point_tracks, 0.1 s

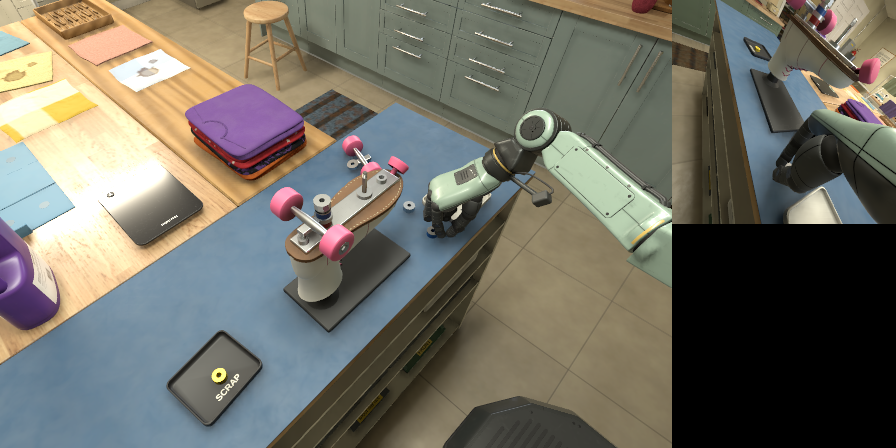R 228 14 847, 3 64 76, -100 2 3, 0, tips 20 45 149, 22 64 150, 8 53 89, -13 49 79. Camera 704, -3 -64 -76
0: (456.3, 188.5, 0.755)
1: (449.8, 229.5, 0.847)
2: (440.1, 229.6, 0.847)
3: (0.020, 0.045, 0.149)
4: (0.022, 0.064, 0.150)
5: (0.008, 0.053, 0.089)
6: (-0.013, 0.049, 0.079)

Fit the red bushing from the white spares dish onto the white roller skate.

0: (459.6, 178.9, 0.764)
1: (454.4, 220.4, 0.856)
2: (441.5, 220.8, 0.856)
3: (0.020, 0.036, 0.149)
4: (0.021, 0.076, 0.150)
